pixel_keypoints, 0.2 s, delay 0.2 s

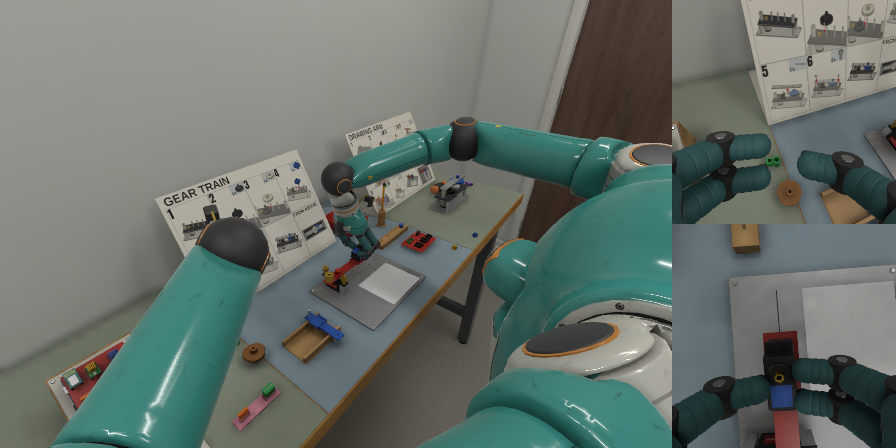R 60 69 879, 24 70 67, 74 32 -59, 14, tips 0 -18 129, 12 13 130, -12 14 130. L -182 79 567, -33 21 92, 89 -24 38, 16, tips 0 17 130, 12 -16 131, -12 -16 130. Base. Camera 589, -2 -86 -51

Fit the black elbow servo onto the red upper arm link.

R517479511520534494526538504t500516489i500486492m500486492 L393558500403564502377575499t500500500i500500500m500501500
